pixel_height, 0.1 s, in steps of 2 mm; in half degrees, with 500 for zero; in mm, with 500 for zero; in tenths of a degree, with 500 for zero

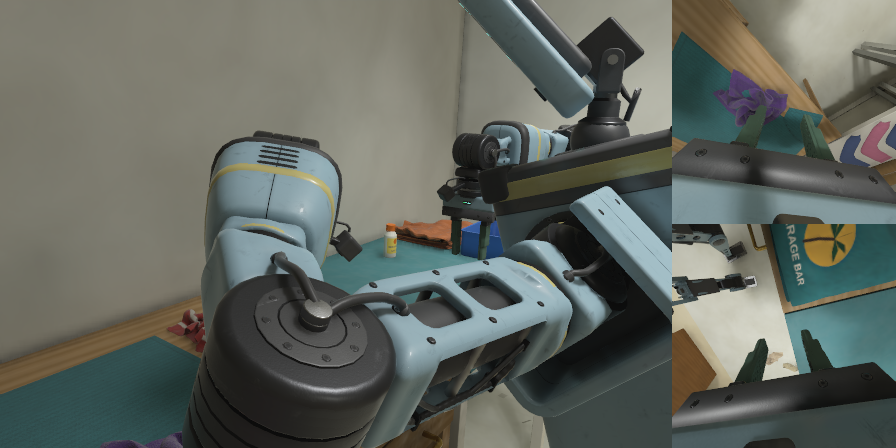R 283 308 1042, 1 100 0, -78 1 63, 47. L -86 279 540, -15 99 -3, -7 -4 -100, 49. Base. Camera 1381, 0 24 97, 100 -2 0

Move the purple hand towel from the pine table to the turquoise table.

R468250537500500500500 L255348551 B501507520
